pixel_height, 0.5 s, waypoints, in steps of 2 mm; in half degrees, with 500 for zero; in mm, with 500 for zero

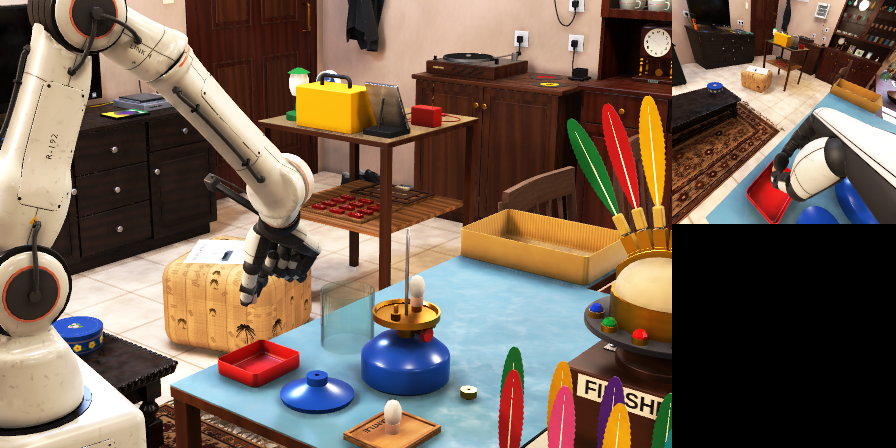R -145 615 1629, -35 93 12, 35 1 94, 7, tips 22 45 176, 22 83 179, 9 64 89, -15 61 79, -31 60 72. Camera 1549, 0 29 96, 100 0 0

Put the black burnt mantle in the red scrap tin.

R254330429500467501493t500507499i502490497m500499500r500501500l501500500
